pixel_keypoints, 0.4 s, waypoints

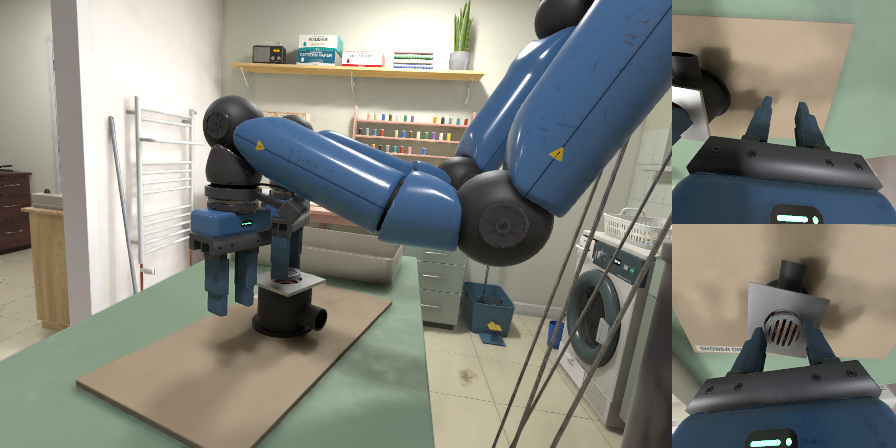R -88 76 667, -7 98 18, -22 16 -96, 53. L -139 101 501, -7 98 18, -56 11 -82, 34. Base. Camera 1180, 7 -98 -18

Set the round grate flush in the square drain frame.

R454468503456560496444576511 L397479500364626465420597531 B500500500
